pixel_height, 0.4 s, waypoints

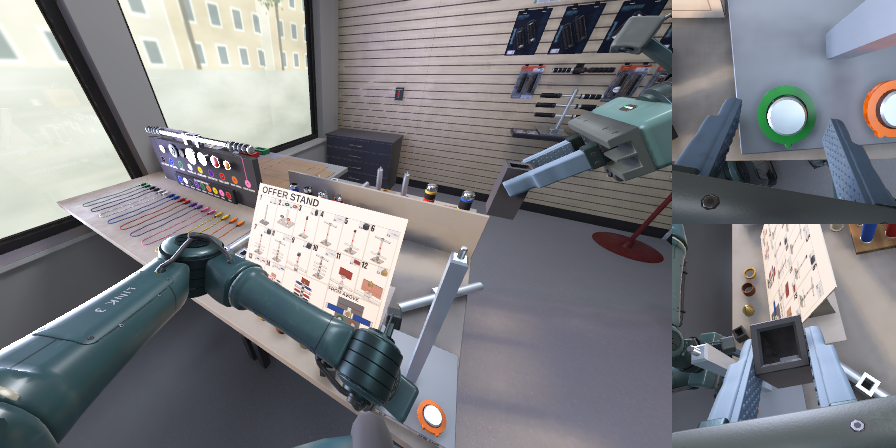R 238 118 281, -67 67 33, 44 0 90, 32. L 84 477 177, 22 94 25, 75 0 -66, 62. Base. Head 7 34. Camera 525, 0 56 83, 100 0 0

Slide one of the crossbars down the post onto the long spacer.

R531175418499500500468 L335328109507495494500 B500500500
